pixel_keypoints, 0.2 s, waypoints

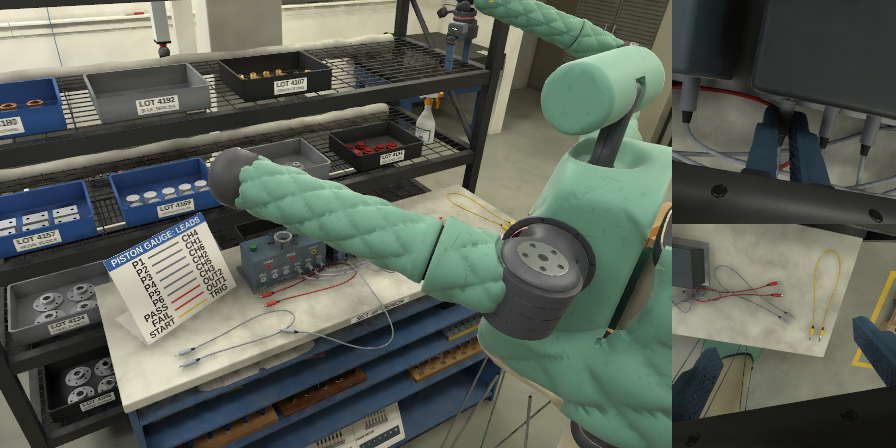R 380 -509 1538, -3 84 55, 60 -42 68, 110. L 25 98 1516, -19 63 75, 86 -26 44, 11. Camera 957, 3 -84 -55

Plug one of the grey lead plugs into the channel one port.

R625197500610264500628251500 L513507506508541504502544507
